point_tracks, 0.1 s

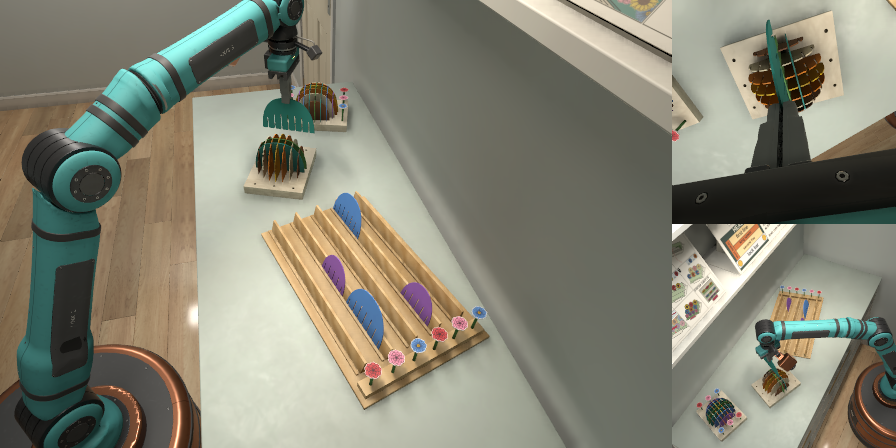R -127 -325 1080, -2 71 70, -21 68 -70, 1. Base. Camera 792, 2 -70 -71
0: (282.4, 49.8, 0.996)
1: (286.6, 94.6, 1.088)
2: (284.2, 98.5, 1.073)
base: (0.000, 0.000, 0.000)

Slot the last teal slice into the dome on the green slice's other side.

0: (274.0, 54.7, 1.026)
1: (278.5, 97.6, 1.119)
2: (276.6, 101.3, 1.105)
